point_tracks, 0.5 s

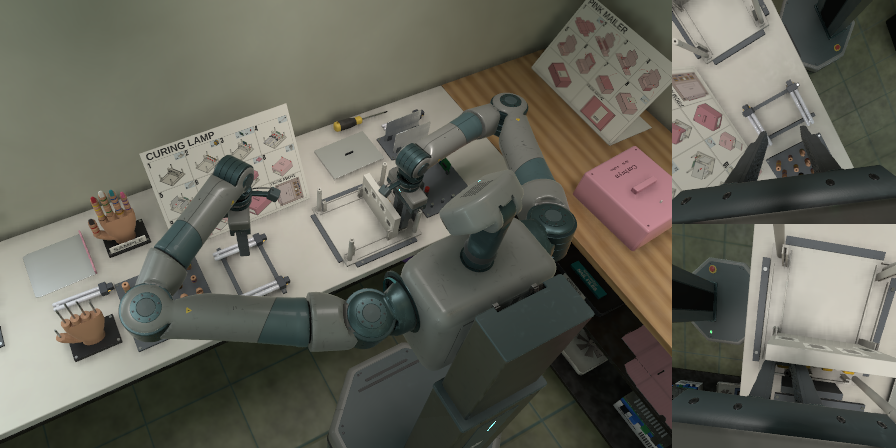R 186 -14 1739, -4 57 82, -46 -74 49, 25. L -231 40 1513, -4 57 82, 13 82 -56, 60. Base. Camera 1464, 4 -57 -82
0: (404.9, 193.0, 1.640)
1: (403.5, 224.1, 1.728)
2: (395.3, 212.6, 1.750)
10: (238.7, 211.2, 1.414)
11: (243.7, 252.5, 1.490)
12: (242.4, 226.0, 1.535)
base: (0.000, 0.000, 0.000)

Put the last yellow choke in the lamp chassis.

0: (404.3, 196.1, 1.652)
1: (400.7, 223.6, 1.745)
2: (397.1, 218.5, 1.755)
